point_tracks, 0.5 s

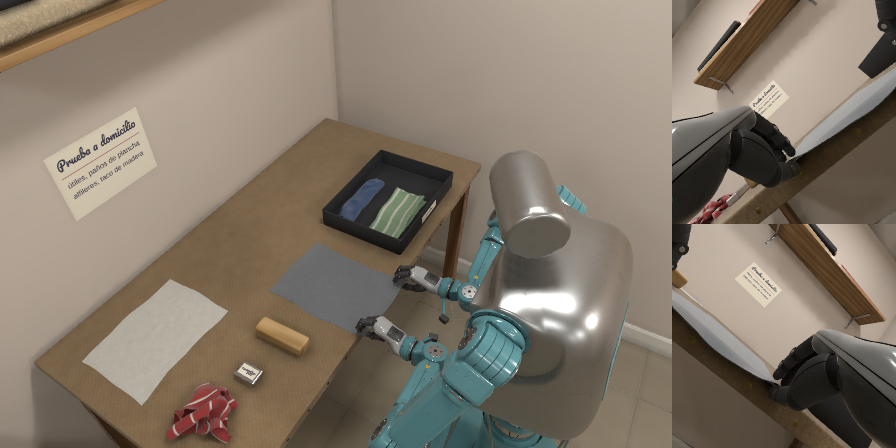R 197 180 1556, -60 21 77, -58 -78 -24, 9, tips 15 35 124, 21 59 125, 4 58 125. L 84 304 1431, -61 22 77, 58 78 24, 8, tips 15 -36 124, 21 -58 125, 4 -59 124. Base. Camera 2006, -6 -73 -68
0: (427.4, 275.9, 1.464)
1: (401.1, 284.5, 1.560)
2: (396.0, 277.6, 1.553)
3: (0.015, 0.035, 0.124)
4: (0.021, 0.059, 0.125)
5: (0.004, 0.058, 0.125)
10: (393.6, 327.0, 1.340)
11: (367.0, 333.0, 1.435)
12: (361.6, 325.9, 1.428)
13: (0.015, -0.036, 0.124)
14: (0.021, -0.058, 0.125)
15: (0.004, -0.059, 0.124)
base: (0.000, 0.000, 0.000)

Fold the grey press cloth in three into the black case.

0: (427.8, 276.0, 1.463)
1: (400.7, 283.6, 1.558)
2: (397.1, 278.8, 1.553)
3: (0.015, 0.040, 0.124)
4: (0.021, 0.054, 0.126)
5: (0.004, 0.052, 0.125)
10: (394.0, 327.3, 1.338)
11: (366.6, 332.3, 1.433)
12: (362.7, 327.2, 1.428)
13: (0.015, -0.042, 0.123)
14: (0.020, -0.052, 0.124)
15: (0.004, -0.056, 0.124)
